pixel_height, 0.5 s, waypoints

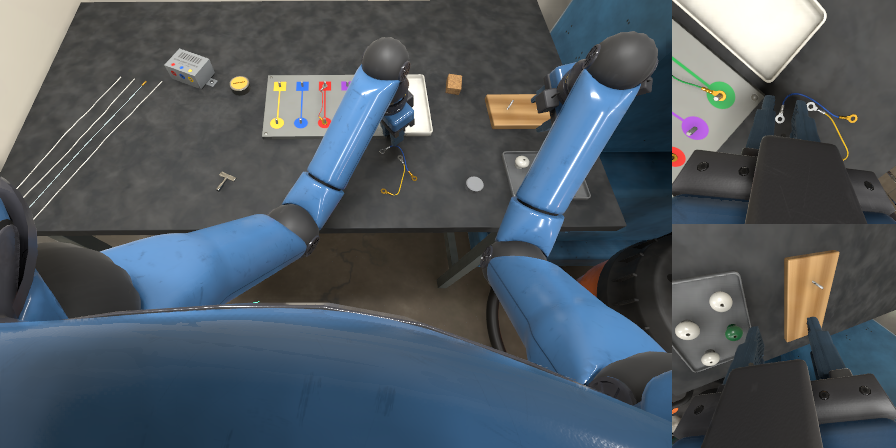R 421 516 473, 17 89 43, -18 -40 90, 50. L 129 597 483, 22 97 14, 54 0 -84, 22. Camera 642, 0 92 40, 100 0 0

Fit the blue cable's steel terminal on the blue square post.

R542112126 L391137033500501500492
